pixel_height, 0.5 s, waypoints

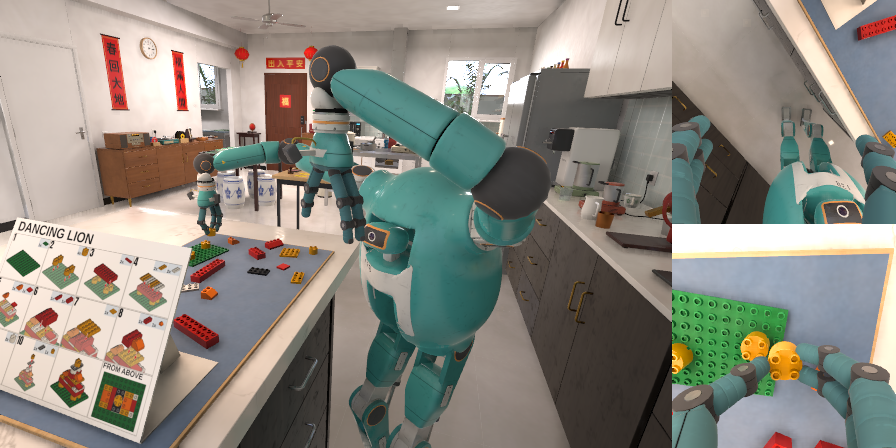R -438 426 1201, 1 100 2, 26 -2 96, 22, tips 0 -21 144, 12 18 146, -12 18 146. L -7 180 573, 0 100 0, -57 0 82, 126, tips 0 75 145, 12 -74 147, -12 -74 147. Base. Camera 502, 1 31 95, 100 -4 0

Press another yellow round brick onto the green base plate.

R211233075500522501484t500526488i500479491m500478491 L327219322 B500500500
